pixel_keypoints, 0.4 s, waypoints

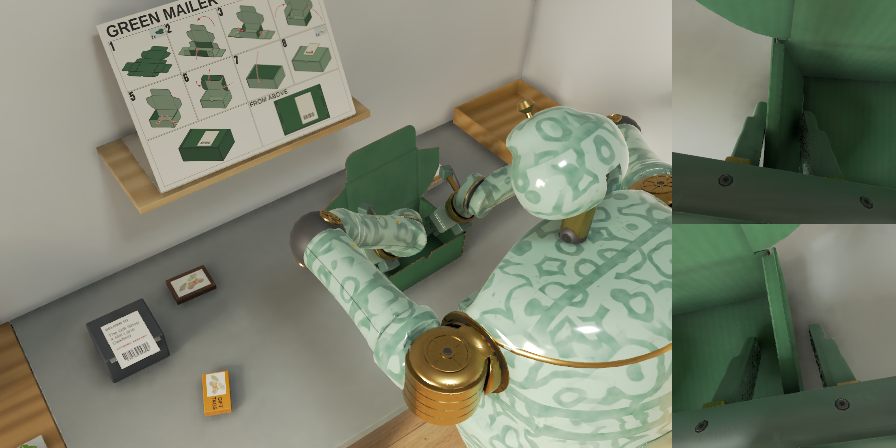R 223 6 1689, -31 31 90, 79 -45 43, 46. L 65 80 1599, -31 30 90, 87 -29 40, 29. Base. Camera 1982, -2 -71 -70

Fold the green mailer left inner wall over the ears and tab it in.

R620477500 L547539502533558500518564503 B500500500
